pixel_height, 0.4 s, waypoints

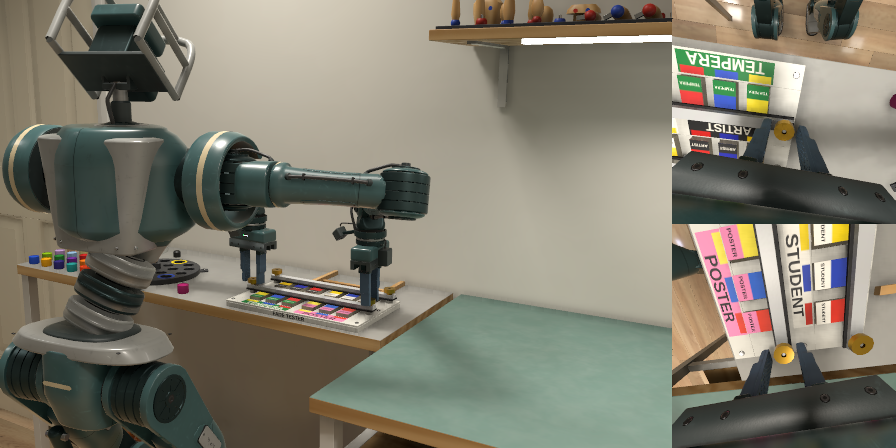R 77 461 1505, 1 100 -1, 43 0 90, 35. L -195 461 1666, 0 100 0, -81 0 59, 35. Base. Camera 514, 0 19 98, 100 -1 0

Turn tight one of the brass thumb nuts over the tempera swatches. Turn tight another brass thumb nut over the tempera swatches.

R370282087500498501500 L251262088500499500500 B500500500
